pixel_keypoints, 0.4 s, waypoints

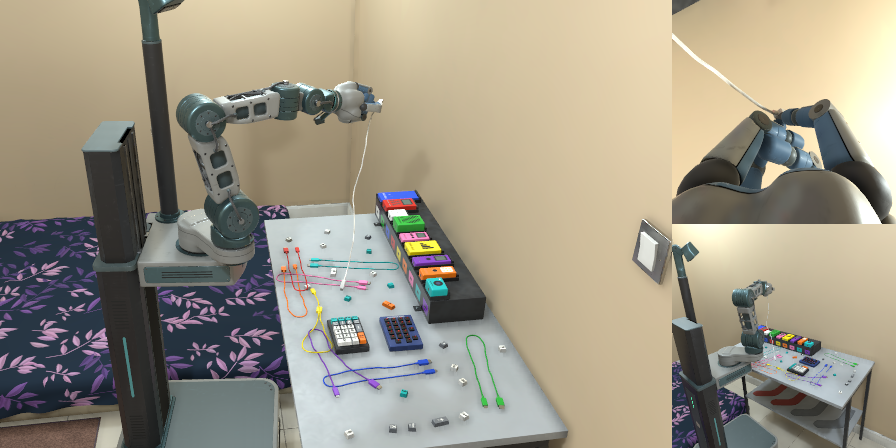R 107 -335 1923, 70 -7 72, 20 -94 -29, 0, tips 0 21 128, 9 0 153, 0 -19 96, -9 0 153. Base. Camera 1115, 2 -89 -46

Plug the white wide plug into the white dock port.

R514296473551299460552288458t500506493i483500488m500495502r517500488 B500500500
